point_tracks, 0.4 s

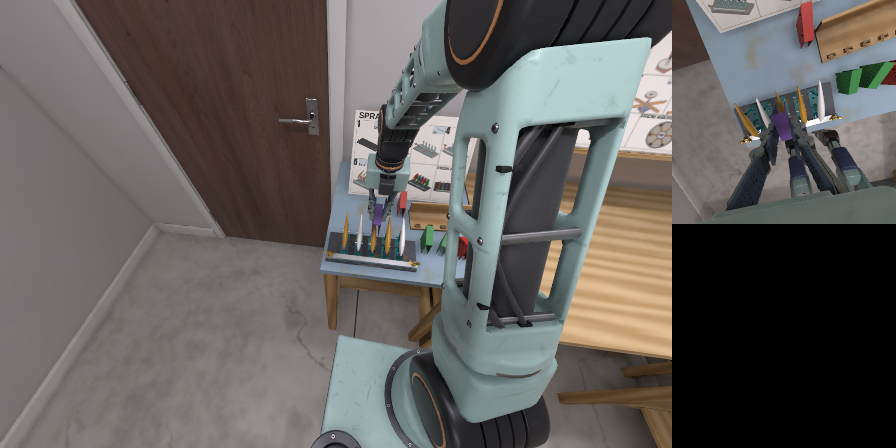R 120 -30 714, 1 59 81, 99 11 -9, 20. Base. Camera 741, 0 -59 -81
0: (384.0, 181.5, 0.617)
1: (370.4, 211.5, 0.716)
2: (384.8, 213.1, 0.712)
base: (0.000, 0.000, 0.000)

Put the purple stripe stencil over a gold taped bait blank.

0: (381.8, 192.0, 0.649)
1: (372.7, 219.8, 0.747)
2: (379.5, 220.6, 0.745)
